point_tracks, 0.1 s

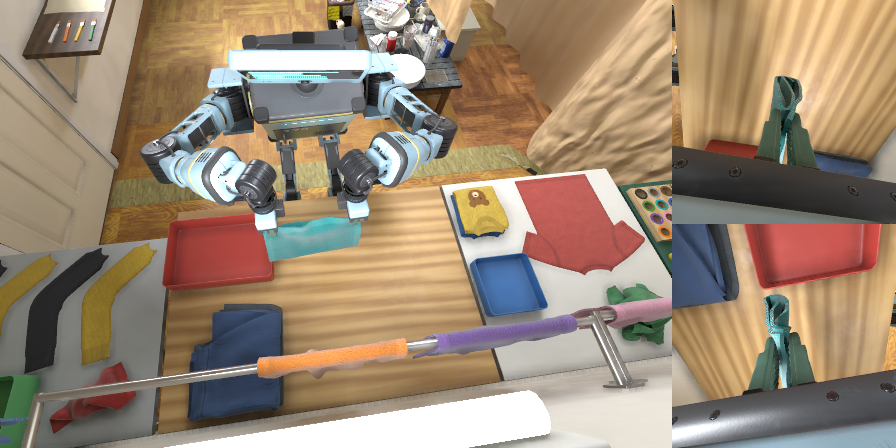R -174 17 874, 0 54 84, -16 -83 53, 12. L 47 -14 895, -2 52 85, 17 84 -51, 8. Base. Camera 1835, 2 -43 -90
0: (263.1, 203.4, 0.773)
1: (271.9, 234.2, 0.865)
2: (271.3, 224.3, 0.882)
10: (354.7, 192.3, 0.793)
11: (352.8, 222.3, 0.888)
12: (350.8, 213.9, 0.903)
base: (0.000, 0.000, 0.000)

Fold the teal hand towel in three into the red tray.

0: (253.9, 206.4, 0.760)
1: (263.8, 236.4, 0.855)
2: (263.4, 228.0, 0.869)
10: (347.5, 195.2, 0.782)
11: (346.4, 224.9, 0.878)
12: (344.8, 217.5, 0.890)
